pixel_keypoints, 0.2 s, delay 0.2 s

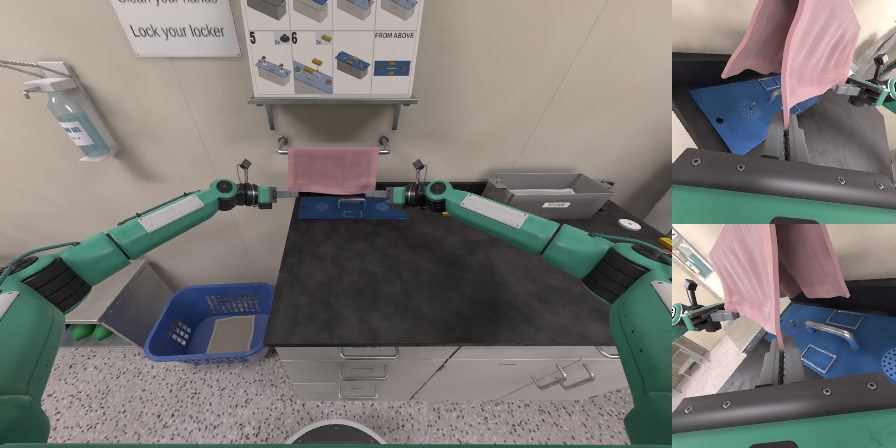R 114 -100 737, -84 -11 53, 54 -15 83, 3. L -140 -100 742, 85 -9 52, 53 15 -84, 4. Base. Head 0 41. Camera 538, 0 -75 -66

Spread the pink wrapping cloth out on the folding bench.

R576441437534441432538445447 L413441433455443429452447444 B500500500
